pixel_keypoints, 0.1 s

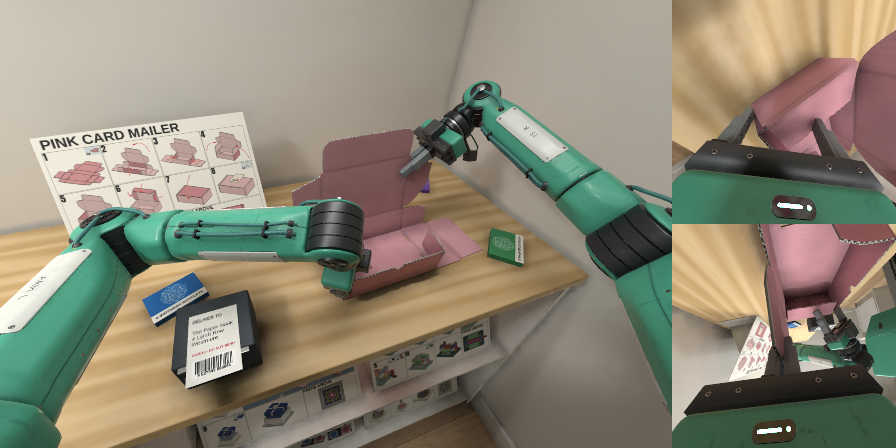R 154 -121 619, -75 64 16, 36 61 -71, 3. L 24 91 551, 11 38 92, 23 -91 35, 88. Base. Camera 489, 0 -77 -64

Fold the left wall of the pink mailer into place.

R609367505564419501567424508 L507531530515538519506605502 B500500500
